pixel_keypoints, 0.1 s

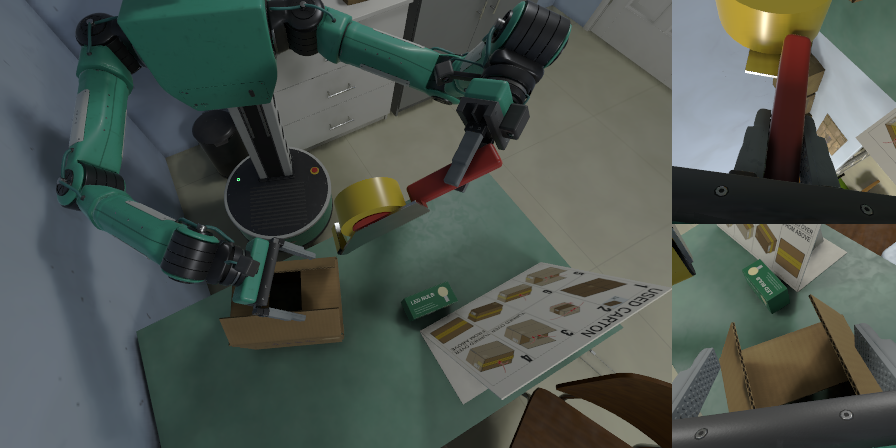R -63 118 585, 81 33 49, -12 90 -41, 110. L 174 -63 433, -42 90 10, 59 18 79, 22. Base. Camera 1658, -3 -41 -91

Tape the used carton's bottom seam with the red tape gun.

R413574550474550543462650542 L669266370625405357621397392 B500500500
